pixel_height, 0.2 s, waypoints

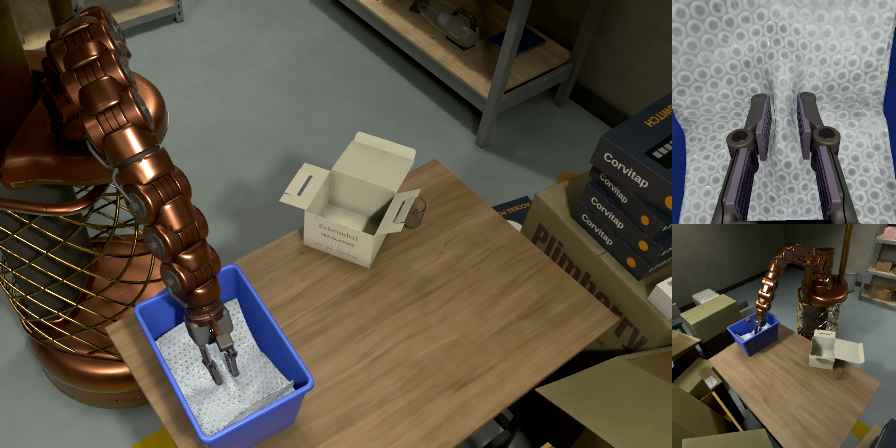R -137 1148 635, 24 90 -37, -84 0 -54, 20. Camera 1215, 4 75 66, 100 -6 0

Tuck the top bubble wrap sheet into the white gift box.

R223369073499500500499
